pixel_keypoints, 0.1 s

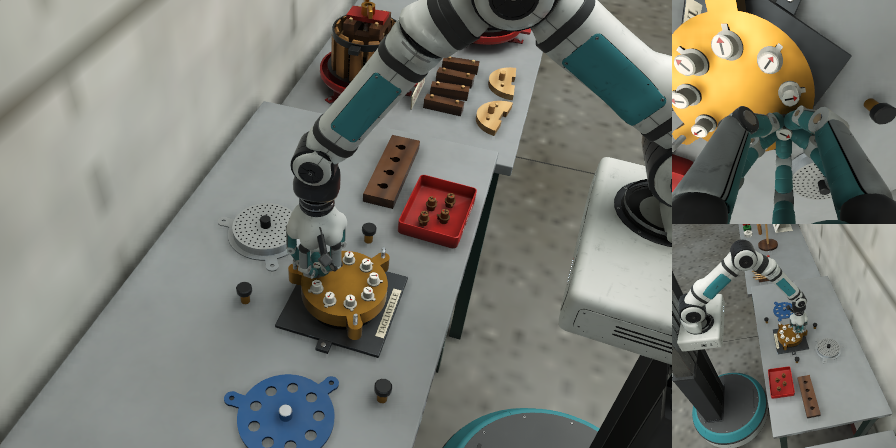R -34 76 1254, -1 72 69, -71 -50 50, 12, tips 0 -13 146, 13 -4 146, 8 11 146, -8 11 146, -13 -4 146. Base. Camera 1010, 2 -72 -69

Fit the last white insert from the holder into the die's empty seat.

R480494504484568506477560501t500512493i483503489m491489492r510486490l516505490
